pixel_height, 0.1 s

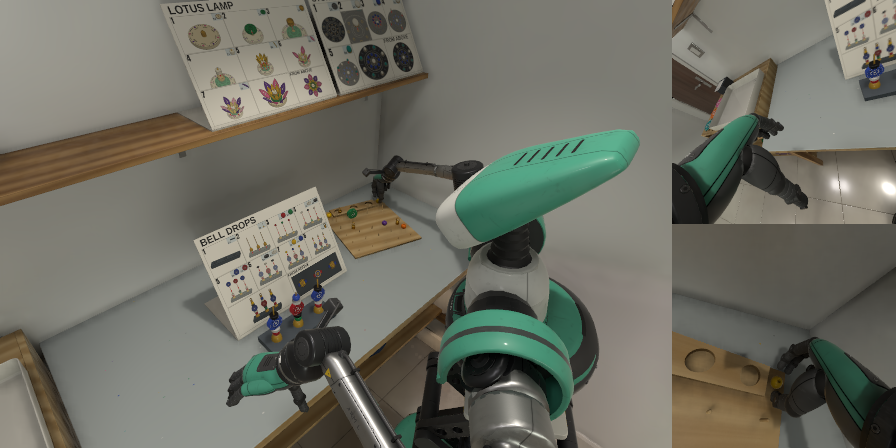R 180 847 1440, -1 100 1, -21 -1 98, 33, tips 15 23 124, 24 71 125, 7 71 125, -10 41 66, -21 39 60. L -112 652 411, 1 100 -1, 95 -1 -32, 96, tips 15 12 123, 21 -106 124, 4 -106 125, -13 -107 122, -28 -104 102. Base. Camera 883, 0 56 83, 100 0 0

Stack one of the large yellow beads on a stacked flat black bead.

R377199025500500500499t500500500i500499500m500500500r500500499l500500500 L272396231
